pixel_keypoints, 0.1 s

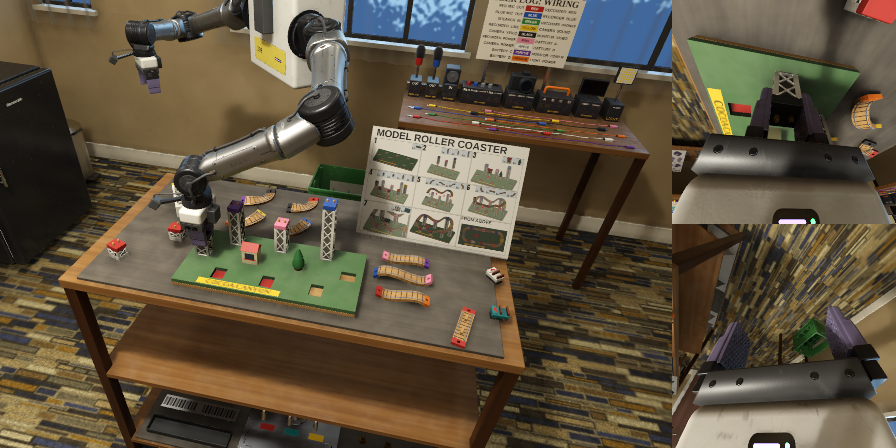R -652 -488 1595, -6 81 58, -56 -51 65, 94. L -330 30 1124, -6 80 59, 18 -57 80, 29. Base. Camera 782, 6 -81 -58

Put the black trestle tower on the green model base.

R308239500 L361456501372506504361528497 B500500500
